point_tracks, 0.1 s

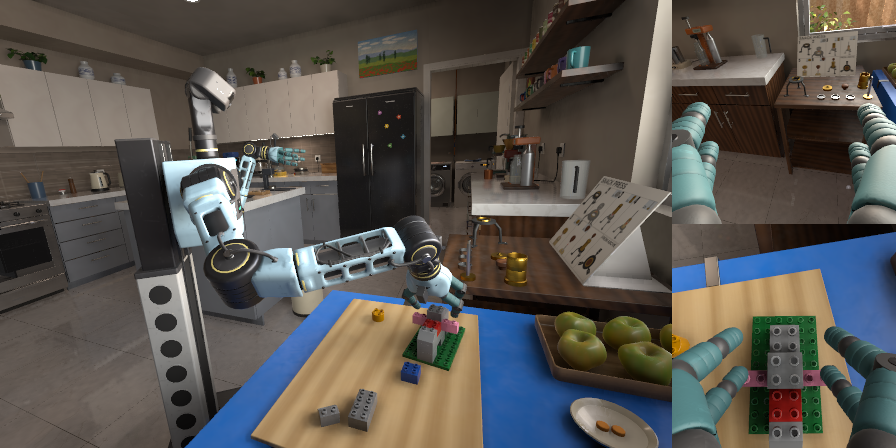R 221 169 682, 38 63 67, 84 7 -54, 63, tips 19 -40 131, 19 40 131, -19 40 131, -19 -40 131. L -167 -297 1391, 98 16 -10, -15 36 -92, 112, tips 19 66 131, 19 -66 131, -19 -66 131, -19 66 131. Base. Camera 439, -6 -97 -23
0: (425.5, 271.1, 0.601)
1: (417.1, 296.2, 0.704)
2: (455.6, 304.0, 0.659)
3: (0.019, -0.040, 0.131)
4: (0.019, 0.040, 0.131)
5: (-0.019, 0.040, 0.131)
6: (-0.019, -0.040, 0.131)
10: (271.9, 153.0, 1.403)
11: (293.6, 159.1, 1.330)
12: (301.4, 154.2, 1.452)
13: (0.019, 0.066, 0.131)
14: (0.019, -0.066, 0.131)
15: (-0.019, -0.066, 0.131)
16: (-0.019, 0.066, 0.131)
base: (0.000, 0.000, 0.000)

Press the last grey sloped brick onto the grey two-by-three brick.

0: (416.7, 268.0, 0.575)
1: (409.9, 296.4, 0.673)
2: (440.9, 301.5, 0.643)
3: (0.019, -0.028, 0.131)
4: (0.019, 0.028, 0.131)
5: (-0.019, 0.028, 0.131)
6: (-0.019, -0.028, 0.131)
10: (271.8, 153.0, 1.403)
11: (293.6, 159.1, 1.330)
12: (301.4, 154.2, 1.451)
